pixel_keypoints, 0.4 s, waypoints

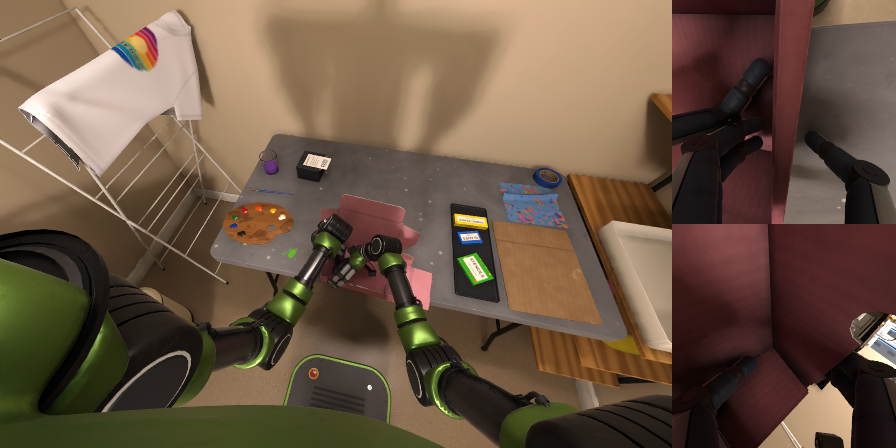R -5 186 898, -73 62 29, -10 32 -94, 62, tips 0 -39 145, 12 40 147, -12 40 146. L -13 112 965, 23 48 85, -93 -15 33, 45, tips 0 31 145, 12 -30 147, -12 -30 147. Base. Camera 1650, 0 -56 -83

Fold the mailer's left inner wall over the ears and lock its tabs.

R523550515499578485497583542t500534489i500473494m500472494 L487522502487539503504544499t500500500i500499500m500500500 B500500500
